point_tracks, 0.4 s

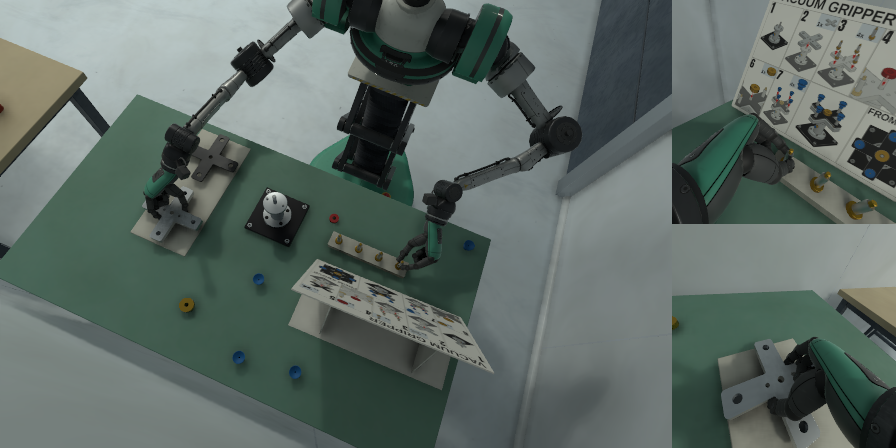R -452 -32 1027, 8 68 73, -93 32 -20, 33, tips 15 13 124, 15 80 125, 6 44 70, -10 40 62, -21 40 56. L 181 104 1004, -73 51 46, -42 -86 31, 1, tips 15 -35 124, 16 -58 126, 6 -45 65, -10 -42 58, -22 -41 52. Base. Camera 1004, 8 -37 -92
0: (151.6, 177.5, 0.940)
1: (180.4, 208.1, 1.032)
2: (160.8, 214.3, 1.022)
3: (0.015, 0.013, 0.124)
4: (0.015, 0.080, 0.125)
5: (0.006, 0.044, 0.070)
6: (-0.010, 0.040, 0.062)
7: (-0.021, 0.040, 0.056)
10: (440.4, 239.6, 0.950)
11: (400.5, 258.2, 1.008)
12: (404.1, 265.1, 1.001)
13: (0.015, -0.035, 0.124)
14: (0.016, -0.058, 0.126)
15: (0.006, -0.045, 0.065)
16: (-0.010, -0.042, 0.058)
17: (-0.022, -0.041, 0.052)
base: (0.000, 0.000, 0.000)

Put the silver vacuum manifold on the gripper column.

0: (149.8, 175.2, 0.928)
1: (176.4, 207.2, 1.019)
2: (162.1, 211.6, 1.011)
3: (0.016, 0.027, 0.122)
4: (0.017, 0.065, 0.123)
5: (0.006, 0.044, 0.065)
6: (-0.010, 0.040, 0.059)
7: (-0.021, 0.040, 0.053)
10: (443.0, 238.9, 0.935)
11: (401.9, 256.6, 0.994)
12: (405.1, 263.4, 0.988)
13: (0.015, -0.043, 0.122)
14: (0.017, -0.050, 0.123)
16: (-0.011, -0.042, 0.057)
17: (-0.021, -0.040, 0.053)
